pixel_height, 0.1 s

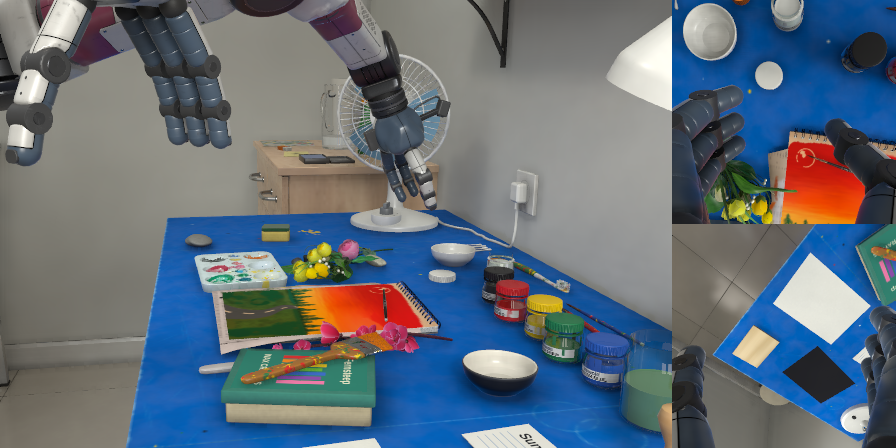R -149 40 493, 0 100 0, 56 0 83, 126, tips 0 -75 145, 23 74 147, 0 74 147, -23 74 147. L 141 189 1143, 36 92 16, 22 8 -97, 65, tips 0 43 145, 23 -40 147, 0 -40 147, -23 -40 147. Camera 351, 0 21 98, 100 -1 0

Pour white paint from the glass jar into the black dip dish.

R122131311500500500500 L444202144501485490503t500502500i500498500m500498500r500498500
